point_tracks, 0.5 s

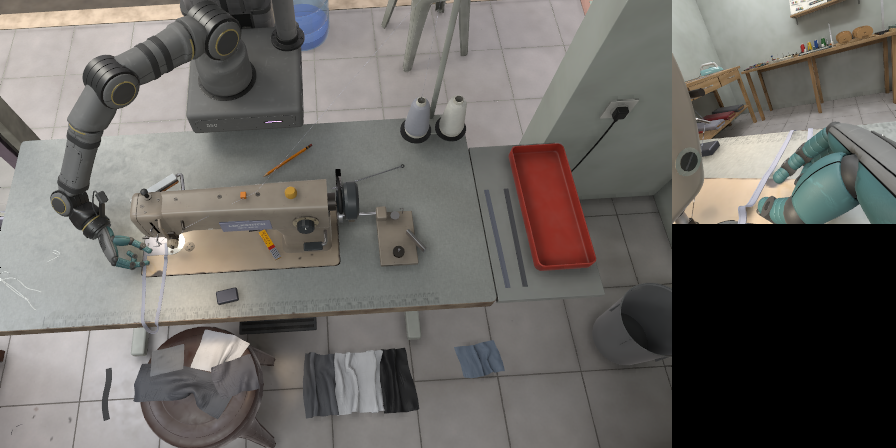R -450 77 1246, 89 22 41, -3 90 -43, 9, tips 13 24 104, 13 54 105, 6 37 62. Base. Camera 1942, -2 -42 -91
0: (90.3, 245.2, 1.197)
1: (146.0, 249.9, 1.253)
2: (143.8, 261.3, 1.240)
3: (0.013, 0.024, 0.104)
4: (0.013, 0.054, 0.105)
5: (0.006, 0.037, 0.062)
base: (0.000, 0.000, 0.000)

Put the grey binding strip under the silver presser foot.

0: (105.1, 249.9, 1.207)
1: (160.0, 249.8, 1.263)
2: (159.1, 260.9, 1.251)
3: (0.013, 0.025, 0.105)
